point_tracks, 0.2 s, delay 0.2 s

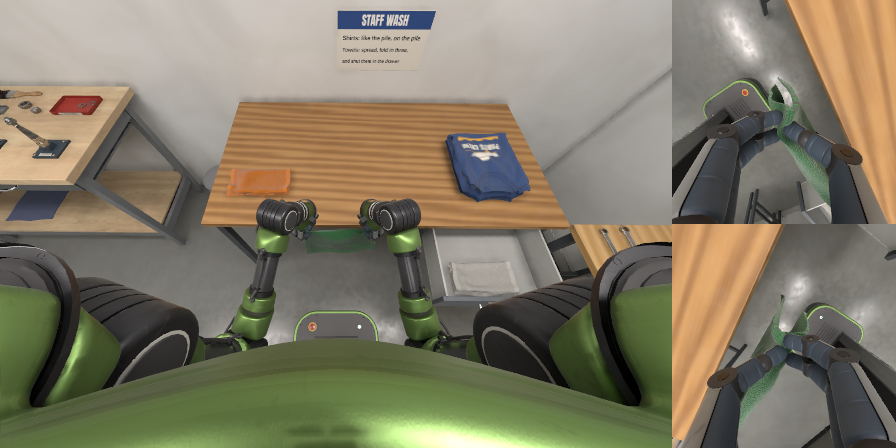R 108 21 754, 0 41 91, 58 74 -33, 0, tips 0 -6 142, 12 8 144, -12 8 145. L -95 21 755, 0 40 92, 59 -74 33, 1, tips 0 8 143, 12 -9 145, -12 -10 145. Base. Head 0 63. Camera 1663, 0 -45 -89
0: (372.3, 213.1, 0.645)
1: (365.2, 226.9, 0.758)
2: (368.9, 231.4, 0.751)
3: (0.000, -0.006, 0.142)
4: (0.012, 0.008, 0.144)
5: (-0.012, 0.008, 0.145)
10: (302.0, 213.3, 0.646)
11: (308.7, 226.8, 0.759)
12: (304.8, 231.4, 0.752)
13: (0.000, 0.008, 0.143)
14: (0.012, -0.009, 0.145)
15: (-0.012, -0.010, 0.145)
base: (0.000, 0.000, 0.000)
head: (-0.002, 1.099)

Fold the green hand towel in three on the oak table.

0: (369.1, 215.2, 0.708)
1: (363.1, 227.8, 0.820)
2: (366.4, 232.0, 0.813)
3: (0.000, 0.010, 0.133)
4: (0.012, -0.007, 0.137)
5: (-0.012, -0.006, 0.138)
10: (305.0, 215.5, 0.708)
11: (310.6, 227.8, 0.821)
12: (307.2, 232.0, 0.814)
13: (0.000, -0.010, 0.133)
14: (0.012, 0.005, 0.138)
15: (-0.012, 0.005, 0.139)
